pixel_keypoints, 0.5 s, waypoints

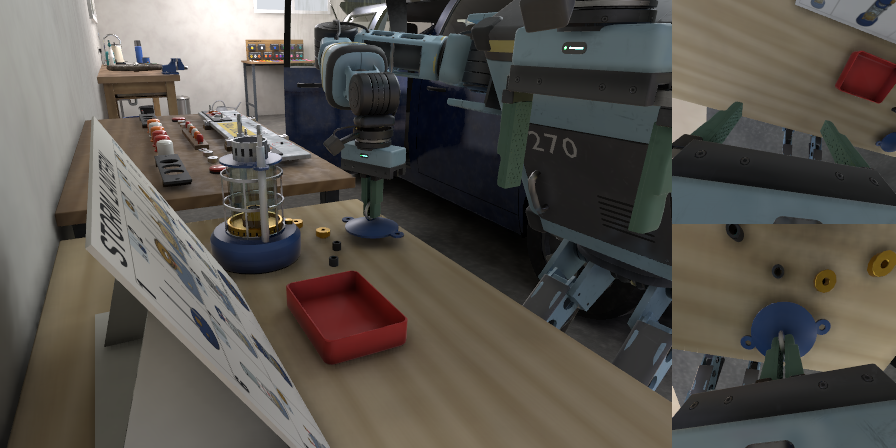R 66 -26 876, 1 93 37, -74 -24 63, 5. L 185 -26 375, 0 93 36, -48 -32 82, 110. Base. Camera 349, 0 -93 -36

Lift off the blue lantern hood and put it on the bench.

R536401511538496512530492508 L761204499668419499814485499 B500500500
